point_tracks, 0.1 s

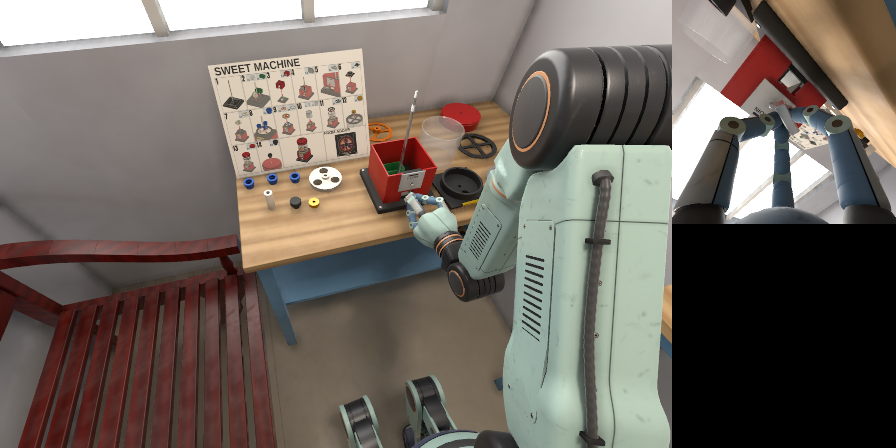R 192 -60 731, -25 -63 73, -93 37 1, 7, tips 0 -10 144, 16 8 147, -8 1 145. Base. Camera 619, 0 -62 -79
0: (437.8, 230.6, 0.643)
1: (418.3, 196.7, 0.731)
2: (408.0, 200.9, 0.731)
3: (0.000, -0.010, 0.144)
4: (0.016, 0.008, 0.147)
5: (-0.008, 0.001, 0.145)
base: (0.000, 0.000, 0.000)

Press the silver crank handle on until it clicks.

0: (440.4, 232.6, 0.648)
1: (424.1, 193.6, 0.726)
2: (408.8, 201.1, 0.731)
3: (0.000, 0.011, 0.131)
4: (-0.016, -0.009, 0.122)
5: (0.022, -0.013, 0.120)
